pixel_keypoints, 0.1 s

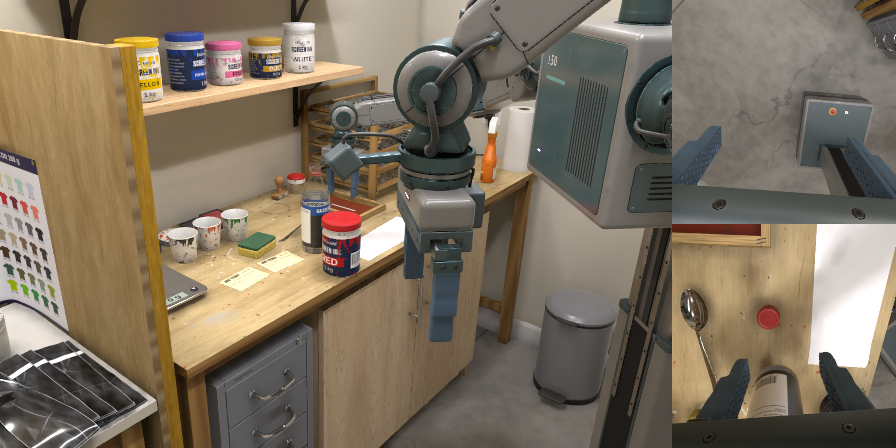R 17 -92 1662, -1 92 38, 86 20 -47, 62. L 90 71 599, 0 92 39, -9 -39 92, 110. Camera 1511, 1 -92 -39

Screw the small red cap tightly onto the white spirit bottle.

R502399515488458510515463521 L596434500
